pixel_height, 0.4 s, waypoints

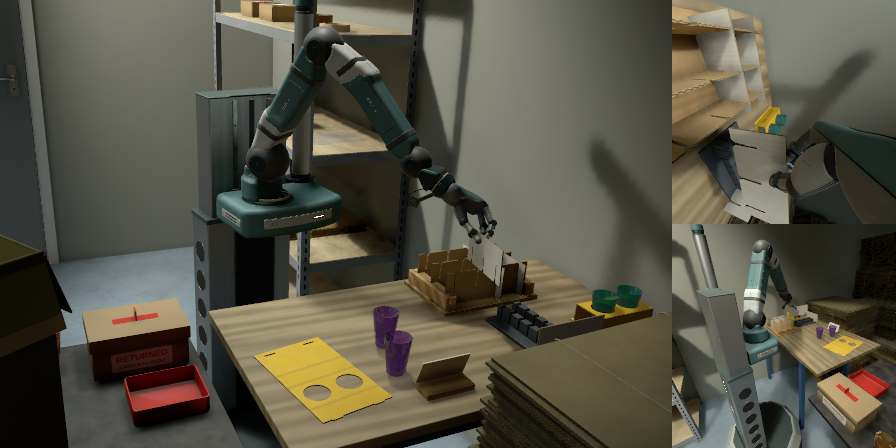R 360 560 1488, 24 67 -70, 95 0 32, 0, tips 16 39 124, 21 53 125, 4 52 125. Base. Camera 760, 1 34 94, 100 -4 0

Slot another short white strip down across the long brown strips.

R460221188507479499500t502515494i499491496m500495498 B500500500
